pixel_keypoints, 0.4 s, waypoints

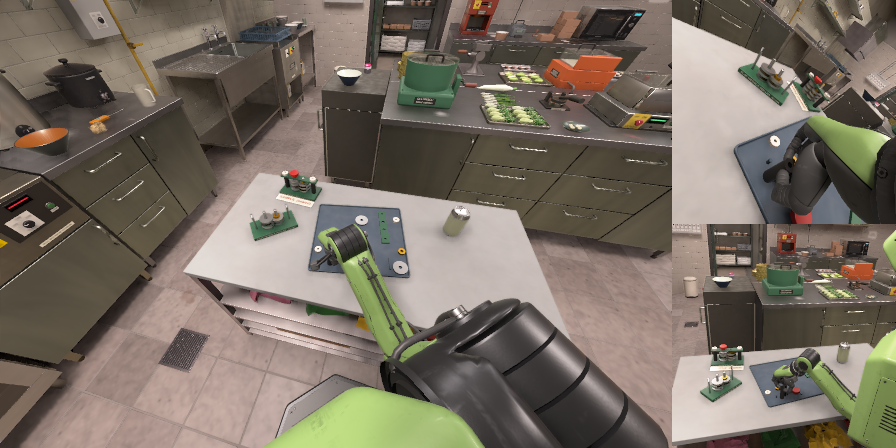R -16 99 694, 8 63 77, -41 -68 61, 6, tips 18 32 106, 18 61 108, 7 45 64, -10 42 57. Head -28 49. Camera 633, 0 -66 -75

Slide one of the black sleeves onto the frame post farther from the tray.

R469485485476526493474521484t500503499i501495498m500500499r500501499
